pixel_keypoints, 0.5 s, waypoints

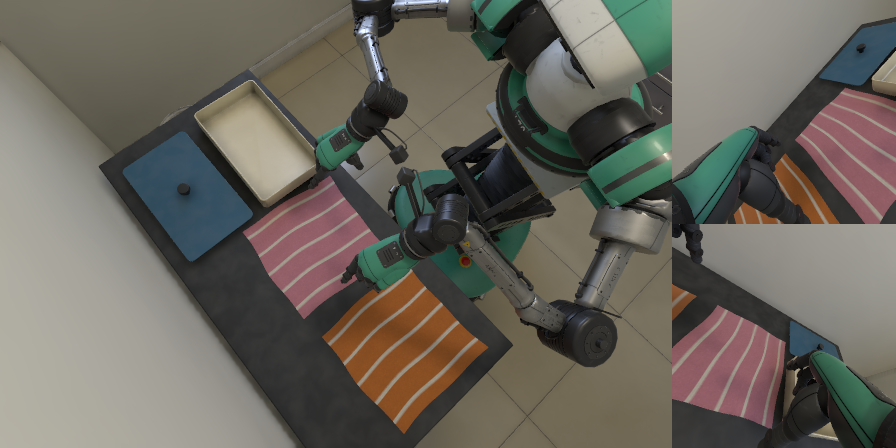R 0 -108 898, -1 34 94, -91 38 -14, 72, tips 15 -12 123, 15 106 124, 6 44 75, -10 40 66, -21 39 60. L 70 85 783, -1 34 94, 91 -38 15, 72, tips 15 12 123, 15 -106 124, 6 -44 74, -10 -40 66, -21 -39 59. Base. Camera 936, 1 -34 -94

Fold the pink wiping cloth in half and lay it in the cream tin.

R497385503514415502480437503t500500500i500500500m500499500r500500500l501500500 L540536503553550501513576503t500500500i500500500m500500500r500500500l500500500 B562410590
